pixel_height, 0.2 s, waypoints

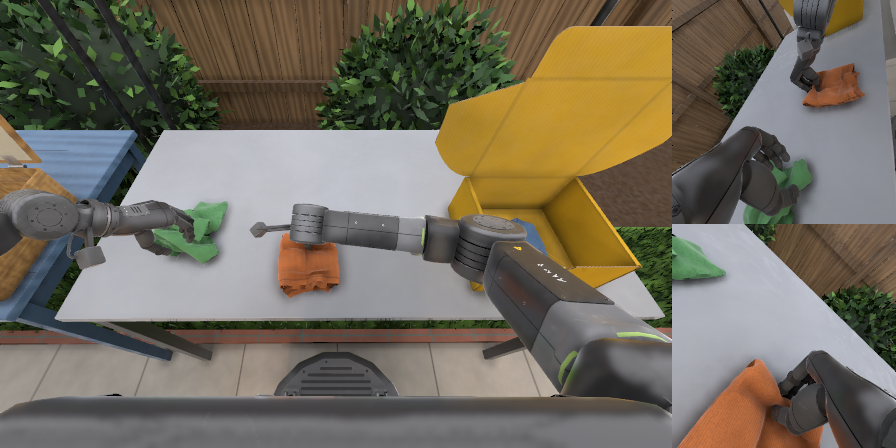R -74 611 369, 1 100 -7, -11 7 99, 6, tips 15 29 125, 21 49 125, 4 51 126, -13 49 122, -28 51 110. L -349 508 297, 0 100 0, -70 0 -71, 33, tips 15 -23 124, 21 -71 125, 4 -71 125, -12 -72 121, -28 -74 109. Base. Head 0 54. Camera 630, 0 82 57, 100 0 0

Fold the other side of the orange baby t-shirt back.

R307240016500500500494t502521494i499489496m501495497r500498500l500499500 L176243123500500500501t500499500i500500500m500500500r500500500l500500500 B500500500 E500499
